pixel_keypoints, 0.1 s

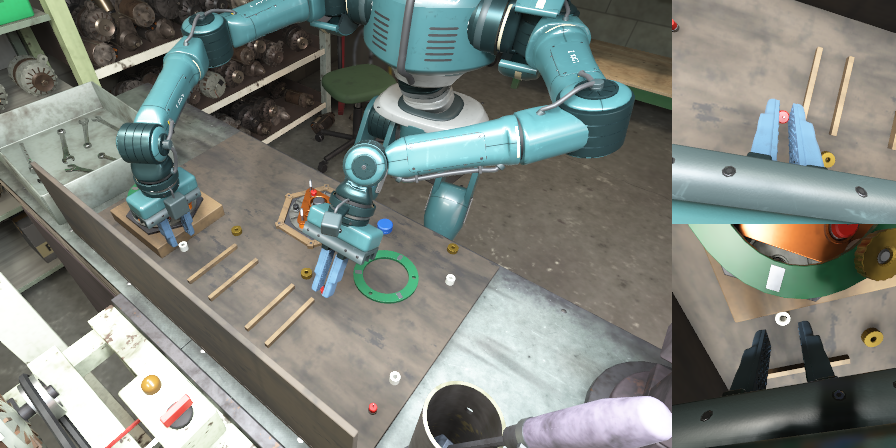R -298 19 809, 0 69 72, 63 -56 53, 29. L -19 99 677, -30 89 33, -80 -43 42, 11. Base. Camera 650, 0 -70 -71

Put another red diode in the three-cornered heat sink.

R326443500333524499354504500 L504450549478544544487552551 B500500500
